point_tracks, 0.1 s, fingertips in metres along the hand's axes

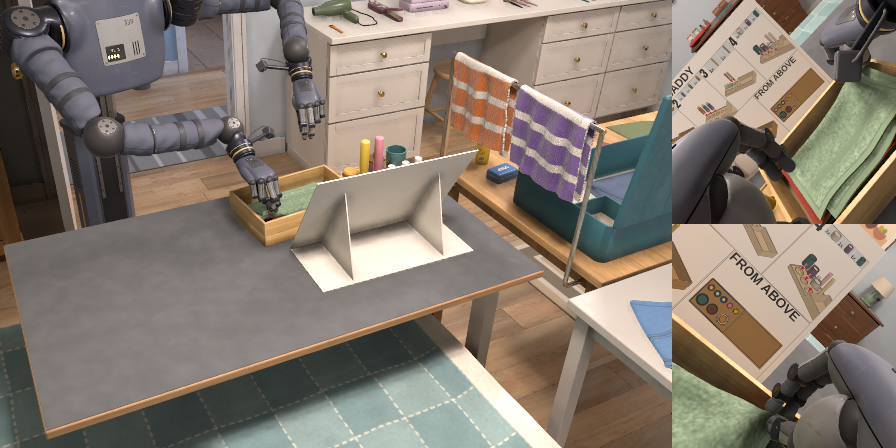R -164 -41 1778, 14 95 29, 61 14 -78, 0, tips 16 41 123, 24 55 125, 6 58 125, -10 43 56, -22 42 51. L -85 -251 1929, 5 90 43, -28 -40 87, 40, tips 15 -19 125, 23 -75 125, 6 -75 125, -10 -40 66, -21 -39 60. Base. Camera 1004, 3 -85 -53
0: (261.1, 159.9, 1.744)
1: (267.2, 206.2, 1.786)
2: (271.6, 207.2, 1.770)
3 thumb: (0.016, 0.041, 0.123)
4 index: (0.024, 0.055, 0.125)
5 middle: (0.006, 0.058, 0.125)
6 ring: (-0.010, 0.043, 0.056)
7 little: (-0.022, 0.042, 0.051)
10: (300.7, 86.6, 1.877)
11: (301.1, 127.1, 1.955)
12: (306.4, 133.5, 1.902)
13 thumb: (0.015, -0.019, 0.125)
14 index: (0.023, -0.075, 0.125)
15 middle: (0.006, -0.075, 0.125)
16 ring: (-0.010, -0.040, 0.066)
17 little: (-0.021, -0.039, 0.060)
base: (0.000, 0.000, 0.000)

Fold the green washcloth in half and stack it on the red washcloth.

0: (260.6, 162.7, 1.750)
1: (267.7, 208.9, 1.790)
2: (272.0, 209.7, 1.774)
3 thumb: (0.019, 0.067, 0.110)
4 index: (0.020, 0.043, 0.119)
5 middle: (0.005, 0.044, 0.118)
6 ring: (-0.010, 0.042, 0.056)
7 little: (-0.021, 0.041, 0.051)
10: (300.7, 86.6, 1.877)
11: (301.1, 127.1, 1.955)
12: (306.5, 133.5, 1.902)
15 middle: (0.006, -0.075, 0.126)
16 ring: (-0.010, -0.041, 0.066)
17 little: (-0.021, -0.039, 0.059)
